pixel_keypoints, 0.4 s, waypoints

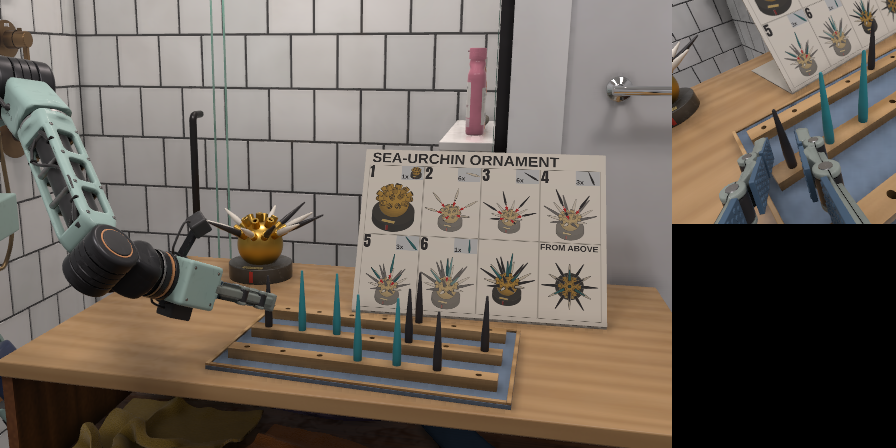R -122 112 1086, 58 24 78, 77 14 -62, 26. Base. Camera 425, 0 -98 -22

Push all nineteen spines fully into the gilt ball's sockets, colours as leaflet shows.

R371611520418625516436633520 B500500500
